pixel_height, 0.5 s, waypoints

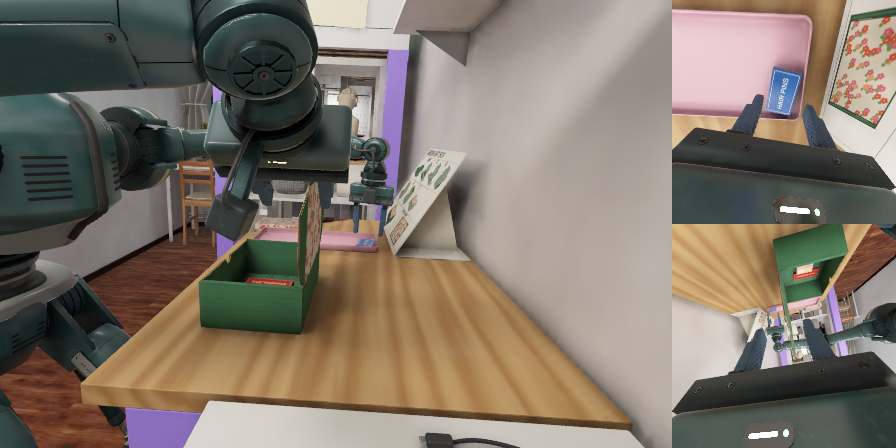R -40 61 390, 4 57 82, -100 0 4, 52. L 97 233 948, -3 100 1, 97 3 -24, 56. Base. Camera 285, 1 23 97, 100 -5 0

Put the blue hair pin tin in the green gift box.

R295193224 L356236028502500508500 B500500500
